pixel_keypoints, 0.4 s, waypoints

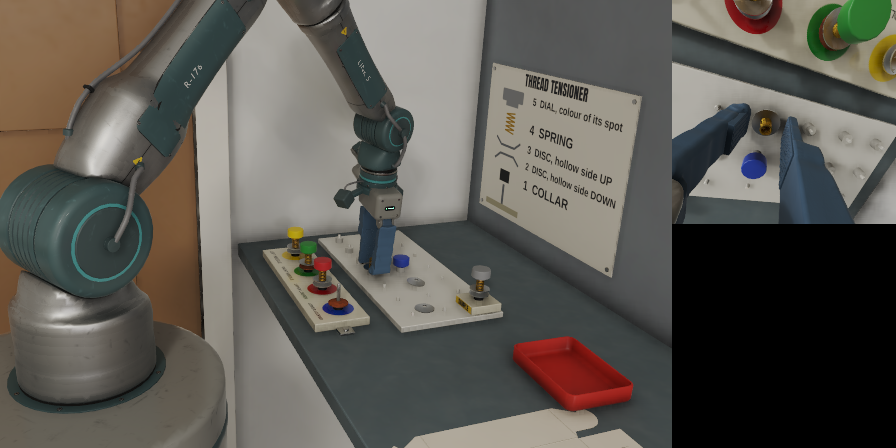R 59 59 1281, -8 89 44, -34 -44 83, 39. Base. Camera 517, 2 -94 -33

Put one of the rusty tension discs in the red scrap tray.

R534425471 B500500500
